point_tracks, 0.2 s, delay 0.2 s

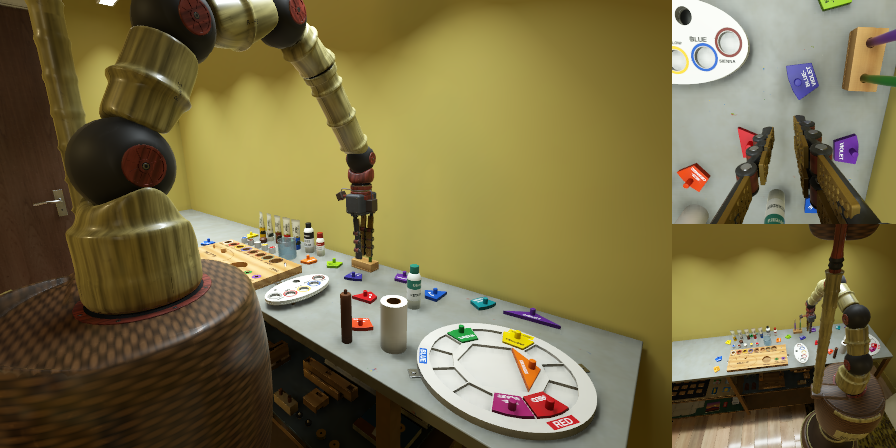R 81 83 1007, 3 97 23, 64 -19 74, 24. Base. Camera 446, -3 -97 -25
0: (360.7, 211.6, 0.980)
1: (357.1, 251.9, 0.991)
2: (365.5, 248.3, 1.023)
base: (0.000, 0.000, 0.000)

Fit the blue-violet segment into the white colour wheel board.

0: (352.0, 226.6, 1.042)
1: (348.5, 264.2, 1.055)
2: (356.8, 260.4, 1.087)
